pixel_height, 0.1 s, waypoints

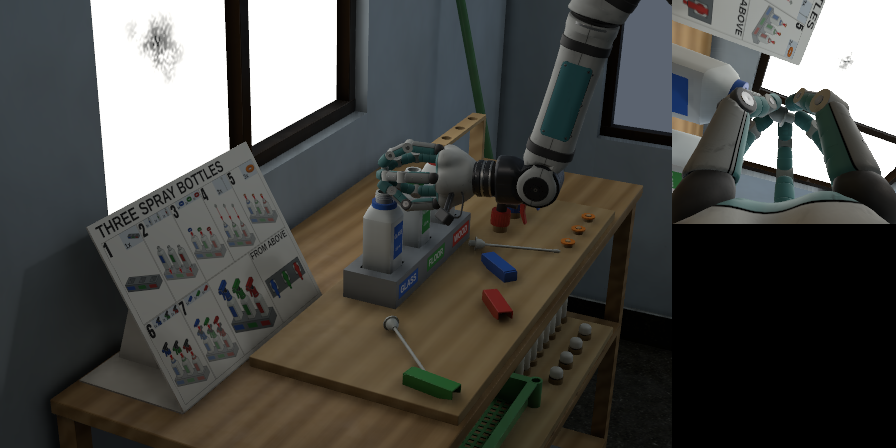R 90 644 1701, -94 8 32, 12 -83 55, 20, tips 0 -19 147, 16 -6 146, 12 15 146, -8 13 146, -19 -7 147. Base. Camera 882, 0 40 92, 100 -1 0

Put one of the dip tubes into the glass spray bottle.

R387173238500500500502t500499500i501500500m501501500r500500500l499500500 B500500500
